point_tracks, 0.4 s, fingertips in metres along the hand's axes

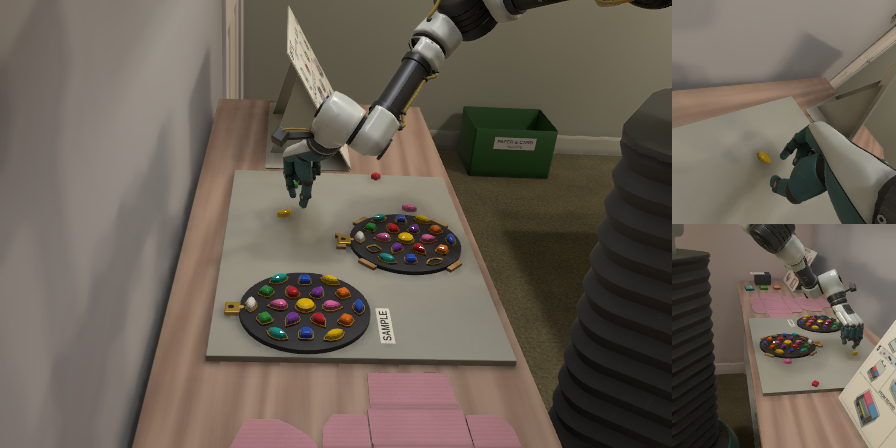R -73 -54 1429, -6 87 48, -50 -44 74, 15, tips 15 26 125, 15 68 125, 6 44 74, -10 40 66, -21 39 59. Base. Camera 1510, 6 -87 -49
0: (299.3, 137.0, 1.371)
1: (301.3, 198.9, 1.416)
2: (292.9, 191.3, 1.442)
3 thumb: (0.015, 0.026, 0.125)
4 index: (0.015, 0.068, 0.125)
5 middle: (0.006, 0.044, 0.074)
6 ring: (-0.010, 0.040, 0.066)
7 little: (-0.021, 0.039, 0.059)
base: (0.000, 0.000, 0.000)

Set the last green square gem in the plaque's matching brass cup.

0: (297.7, 116.3, 1.462)
1: (298.2, 175.2, 1.506)
2: (292.4, 168.1, 1.534)
4 index: (0.015, 0.067, 0.125)
7 little: (-0.022, 0.039, 0.059)
